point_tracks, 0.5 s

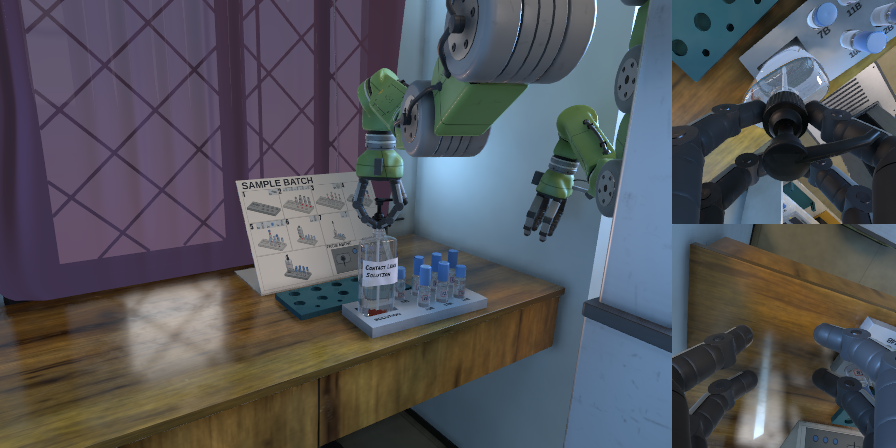R 490 16 1096, -17 92 36, -62 18 -77, 41, tips 19 -29 146, 18 29 147, -18 29 146, -18 -29 146. L 86 -3 930, -1 97 25, 99 5 -16, 23, tips 19 20 146, 18 -19 146, -18 -5 141, -18 6 141. Base. Camera 1206, 1 -97 -25
0: (555.8, 182.3, 1.053)
1: (541.8, 227.2, 1.120)
2: (534.8, 232.1, 1.073)
3: (0.019, -0.029, 0.146)
4: (0.018, 0.029, 0.147)
5: (-0.018, 0.029, 0.146)
6: (-0.018, -0.029, 0.146)
10: (379.0, 162.6, 0.899)
11: (387.6, 221.9, 0.926)
12: (366.6, 220.9, 0.933)
13: (0.019, 0.020, 0.146)
14: (0.018, -0.019, 0.146)
15: (-0.018, -0.005, 0.141)
16: (-0.018, 0.006, 0.141)
base: (0.000, 0.000, 0.000)

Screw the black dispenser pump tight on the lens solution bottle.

0: (555.8, 182.3, 1.053)
1: (541.8, 227.2, 1.119)
2: (534.9, 232.1, 1.073)
3: (0.019, -0.028, 0.146)
4: (0.018, 0.028, 0.146)
10: (372.1, 162.2, 0.911)
11: (372.7, 221.9, 0.928)
12: (367.7, 218.7, 0.954)
13: (0.019, 0.002, 0.139)
14: (0.018, 0.007, 0.135)
15: (-0.018, 0.005, 0.137)
16: (-0.018, -0.005, 0.136)
